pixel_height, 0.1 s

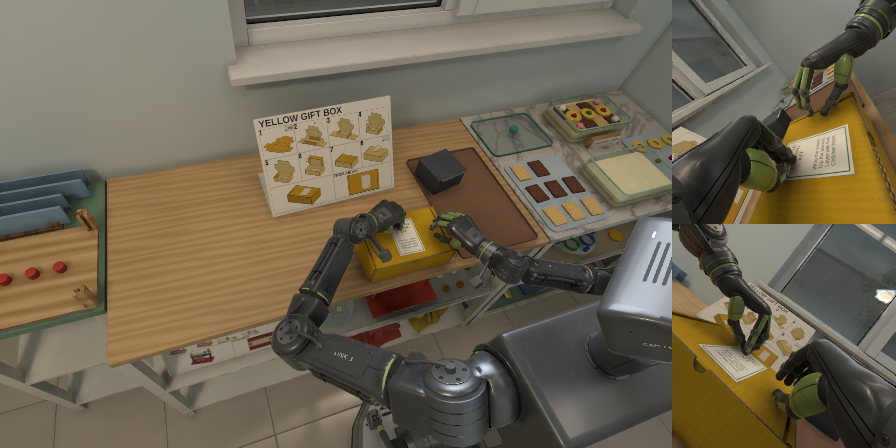R 353 885 613, -45 73 52, -48 -68 55, 12, tips 16 35 123, 21 62 125, 4 63 125, -12 63 121, -28 65 109. L 242 891 630, 36 88 30, -68 47 -56, 0, tips 12 -45 120, 23 -49 125, 3 -53 126, -12 -51 122, -27 -53 109. Base. Camera 980, 6 82 58, 100 -7 0

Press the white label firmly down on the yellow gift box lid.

R434233082498501498535t500466502i500500500r500499500 L397233086499500500500t502497499i499502499m500505498r500500499l500500500 B500500500
